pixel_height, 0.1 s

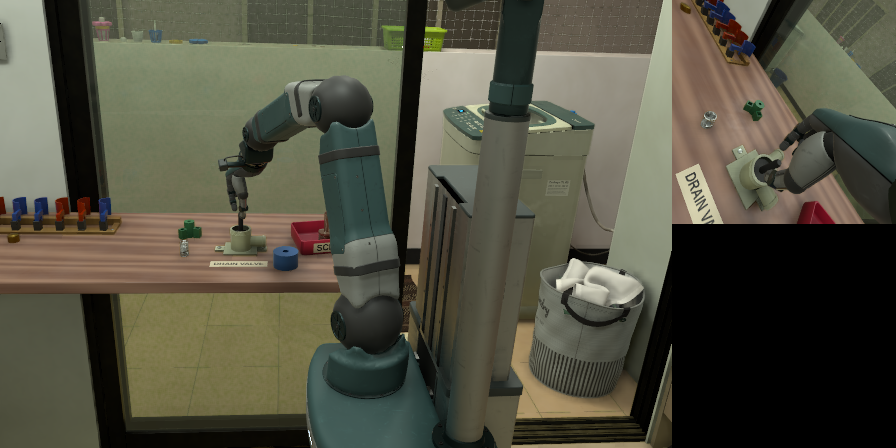R -211 518 1381, 0 100 0, -47 0 88, 22, tips 15 21 124, 15 73 125, 7 44 74. Base. Camera 622, 1 37 93, 100 -4 0

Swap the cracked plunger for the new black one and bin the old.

R227201125500495500501t500500500i500500500m500500500 B500500500
